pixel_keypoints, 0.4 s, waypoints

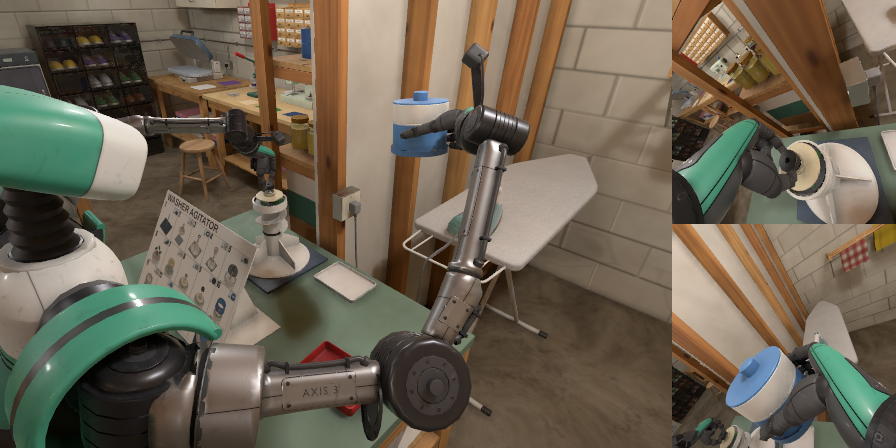R 171 -178 736, -60 -4 80, 76 -31 57, 91, tips 15 -11 123, 20 95 126, 3 95 126, -13 93 122, -28 94 107. L -196 -115 1132, -1 87 50, -29 48 -83, 16, tips 15 -26 124, 14 -70 125, 6 -45 64, -10 -43 58, -22 -42 52. Base. Camera 738, 0 -87 -50

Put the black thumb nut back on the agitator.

R649339499574363505606350494t502535504i500480501m501488499r500496500l500501500 L427378500427440509434438490t501487497i503515496m501500499r500500499l501500499 B500500500
